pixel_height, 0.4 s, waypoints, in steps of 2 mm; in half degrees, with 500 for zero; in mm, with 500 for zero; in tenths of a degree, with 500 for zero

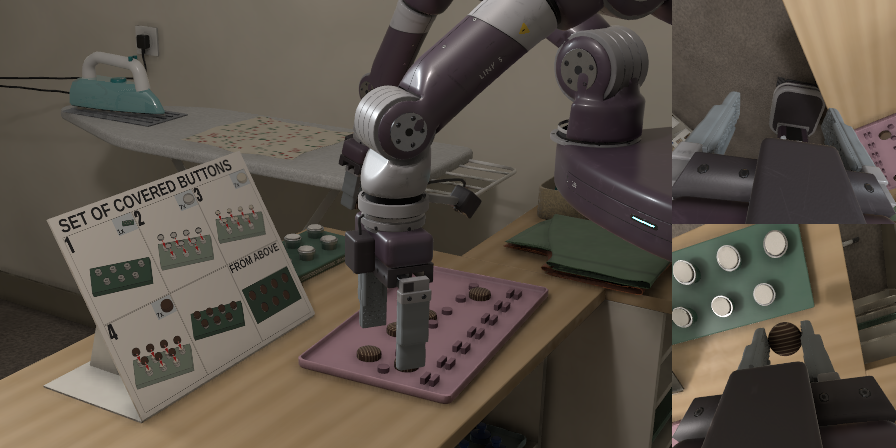R 39 600 1875, -18 96 20, 66 -3 75, 37. L 57 464 986, 0 100 0, -32 0 95, 94. Base. Camera 1503, 0 33 94, 100 0 0

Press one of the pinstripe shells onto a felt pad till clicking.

R315193443498492503490 L390334520 B500500500
